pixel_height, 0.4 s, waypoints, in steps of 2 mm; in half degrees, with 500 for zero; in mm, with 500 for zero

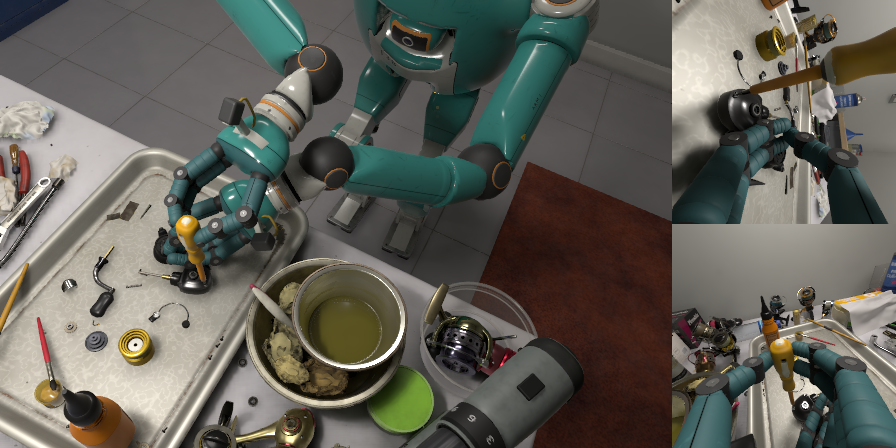R -116 480 330, -54 33 -77, -80 9 60, 17, tips 0 -18 145, 12 15 145, -12 16 146. L -160 594 367, -84 39 -39, -46 -88 13, 0, tips 0 7 145, 12 -1 145, -12 -1 146. Camera 1375, 8 81 58, 100 -9 0

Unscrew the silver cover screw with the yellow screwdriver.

R190227446501462499485t500524489i500482492m500482492 L176251388500500500500t500497499i500498500m500499500
